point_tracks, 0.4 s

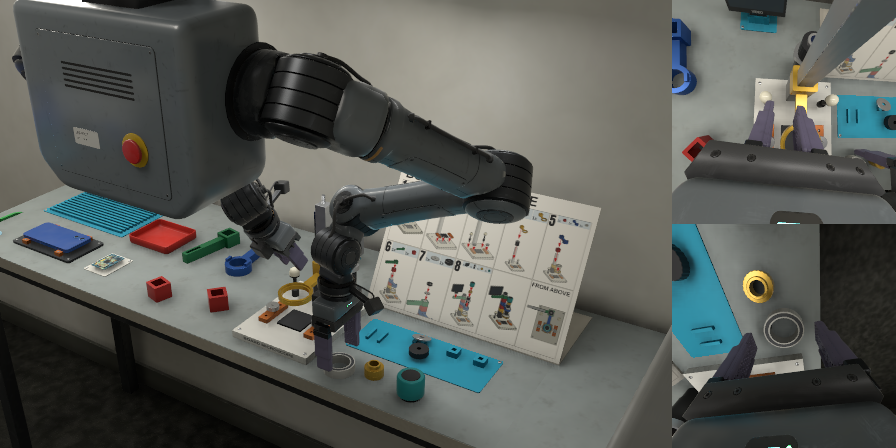R 5 233 1510, 2 90 44, -54 38 -75, 82. L -86 71 1652, 40 53 75, 75 28 -60, 29. Base. Camera 914, -2 -90 -44
0: (336.3, 293.4, 1.457)
1: (352.3, 335.9, 1.548)
2: (322.3, 363.5, 1.472)
10: (265.2, 226.6, 1.562)
11: (301.5, 261.8, 1.637)
12: (283.9, 254.4, 1.667)
base: (0.000, 0.000, 0.000)

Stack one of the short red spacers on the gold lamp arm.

0: (336.4, 293.3, 1.457)
1: (352.4, 335.9, 1.548)
2: (322.4, 363.4, 1.472)
10: (241.1, 230.5, 1.576)
11: (287.3, 267.5, 1.633)
12: (262.6, 253.5, 1.689)
